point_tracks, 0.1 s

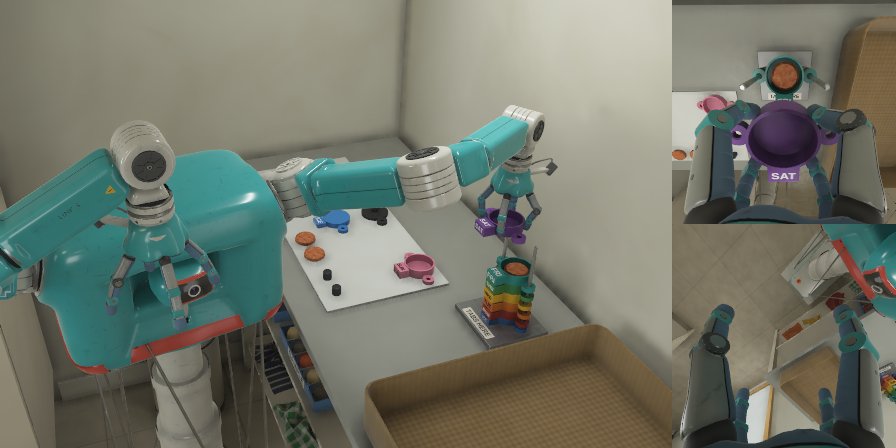R -239 94 990, 0 84 54, 88 -25 40, 126, tips 0 -73 123, 72 0 123, 0 72 123, -72 0 123. L 353 -8 1473, -1 84 54, 90 24 -36, 70, tips 0 41 123, 42 0 123, 0 -43 123, -42 0 123. Base. Camera 1925, 0 -84 -54
0: (151.6, 217.9, 0.925)
1: (110.3, 306.3, 0.961)
2: (213.0, 276.1, 1.019)
3: (0.000, -0.073, 0.123)
4: (0.072, 0.000, 0.123)
5: (0.000, 0.072, 0.123)
6: (-0.072, 0.000, 0.123)
10: (513.7, 168.2, 1.408)
11: (527.1, 224.3, 1.457)
12: (484.2, 214.2, 1.489)
13: (0.000, 0.041, 0.123)
14: (0.042, 0.000, 0.123)
15: (0.000, -0.043, 0.123)
16: (-0.042, 0.000, 0.123)
base: (0.000, 0.000, 0.000)

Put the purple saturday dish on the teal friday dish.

0: (151.5, 217.8, 0.925)
1: (110.3, 306.3, 0.961)
2: (212.9, 276.0, 1.019)
10: (515.0, 168.3, 1.409)
11: (524.7, 223.5, 1.461)
12: (489.0, 215.1, 1.488)
13: (0.000, 0.020, 0.118)
14: (0.013, -0.002, 0.115)
15: (0.000, -0.012, 0.113)
16: (-0.012, -0.002, 0.115)
